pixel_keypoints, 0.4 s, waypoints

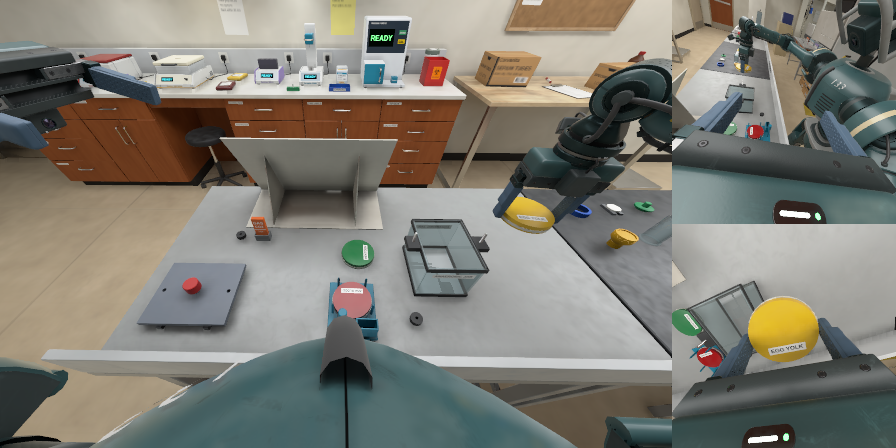R 365 -21 428, 0 68 74, 99 12 -11, 89. L -235 -113 219, 96 29 -2, -23 67 -71, 110. Base. Camera 500, 0 -70 -71

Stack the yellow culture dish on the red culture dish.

R710388439643490400683467501 L152277503 B500500500
